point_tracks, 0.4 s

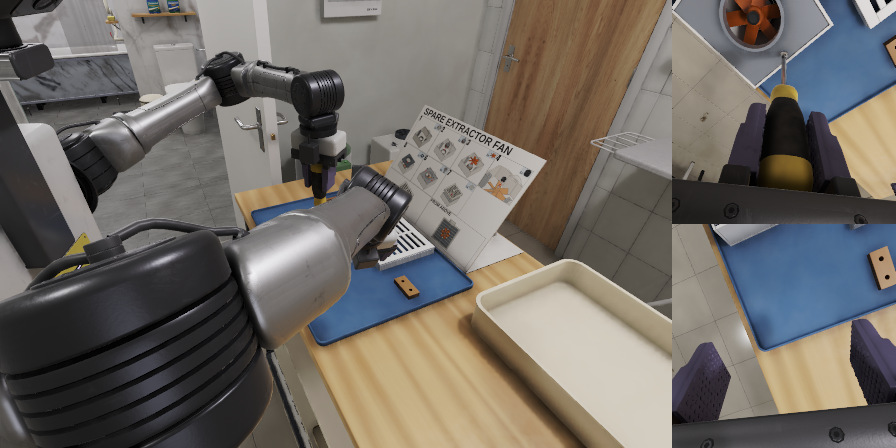R 27 48 619, -12 43 90, 97 -13 19, 94. L -33 -88 749, 0 82 57, 90 25 -36, 29. Base. Camera 598, 1 -82 -57
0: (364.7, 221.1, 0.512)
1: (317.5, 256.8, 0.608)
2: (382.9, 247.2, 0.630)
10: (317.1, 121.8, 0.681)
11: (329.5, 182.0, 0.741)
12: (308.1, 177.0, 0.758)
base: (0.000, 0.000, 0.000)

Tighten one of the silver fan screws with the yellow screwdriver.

0: (364.5, 221.2, 0.512)
1: (317.4, 256.8, 0.608)
2: (382.8, 247.2, 0.630)
10: (317.1, 126.0, 0.686)
11: (323.7, 183.3, 0.753)
12: (313.6, 182.7, 0.756)
